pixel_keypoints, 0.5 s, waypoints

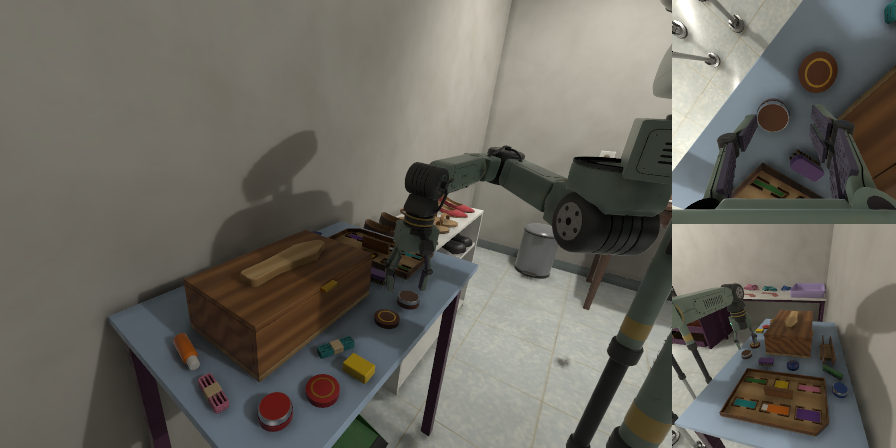R 166 138 742, -9 93 36, -99 -7 -8, 68. Base. Camera 456, 3 -93 -36

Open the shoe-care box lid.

R566512344551590366525564391 B500500500
